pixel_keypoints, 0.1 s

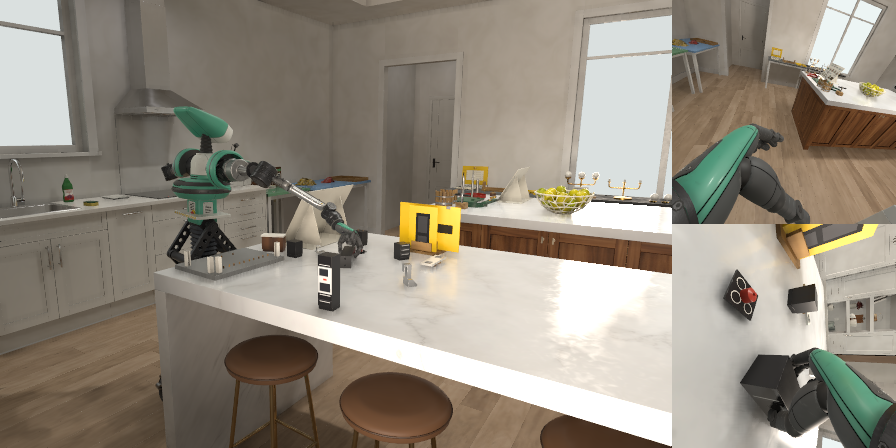R 53 126 1949, -10 89 -45, 99 3 -14, 42, tips 15 17 124, 24 75 125, 6 75 125, -9 40 59, -21 40 54. L -512 -321 2925, 69 70 -18, -41 17 -90, 96, tips 15 12 123, 21 -106 124, 4 -106 125, -13 -107 122, -28 -104 102. Base. Camera 519, 0 -98 -19

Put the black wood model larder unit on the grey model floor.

R514497498506535497517536498t502529493i499486497m499486495r500501498l500501499 L406404500 B500500500
